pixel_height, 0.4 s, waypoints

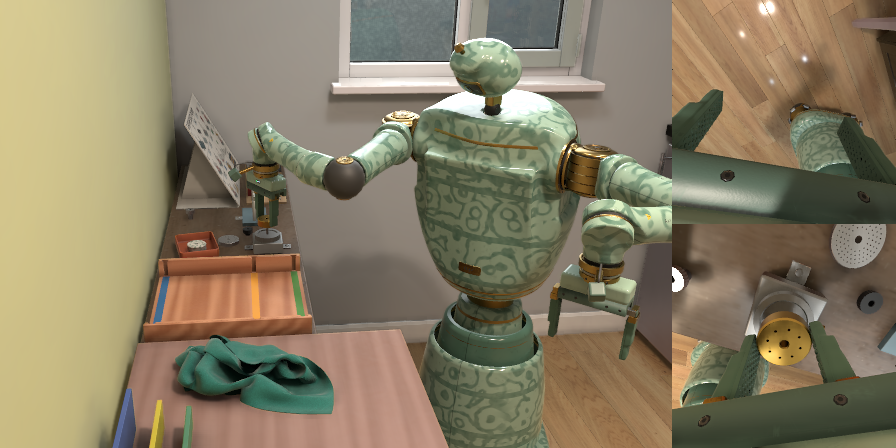R -168 694 1710, 0 100 1, -66 -1 75, 48. L 441 639 1047, 0 100 0, -81 0 58, 110. Camera 779, 1 38 92, 100 -2 0

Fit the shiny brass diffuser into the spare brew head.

R266218083500500500490 L587339139500500500500
